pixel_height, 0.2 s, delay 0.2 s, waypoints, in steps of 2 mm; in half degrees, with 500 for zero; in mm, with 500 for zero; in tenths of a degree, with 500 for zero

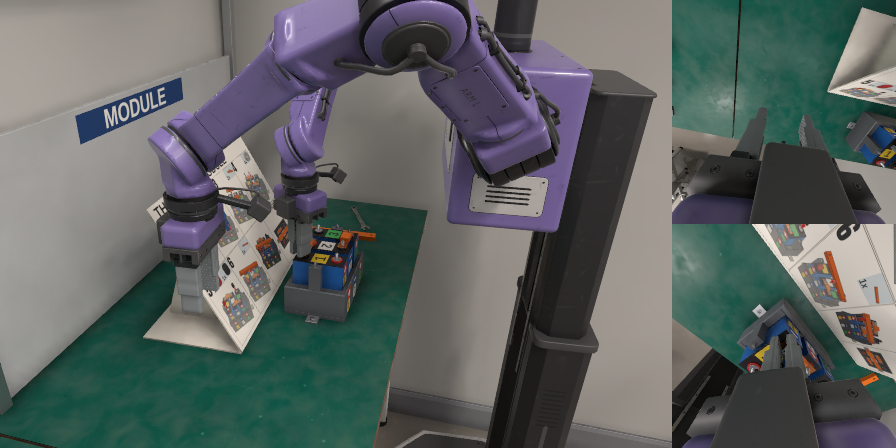R -55 499 918, 0 100 -1, -74 1 67, 9. L -177 423 640, 0 100 0, 18 0 98, 46. Base. Camera 1435, 1 44 90, 100 -3 0

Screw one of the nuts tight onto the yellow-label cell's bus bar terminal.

R298246468501552500498 L200291506500501500500 B500500501
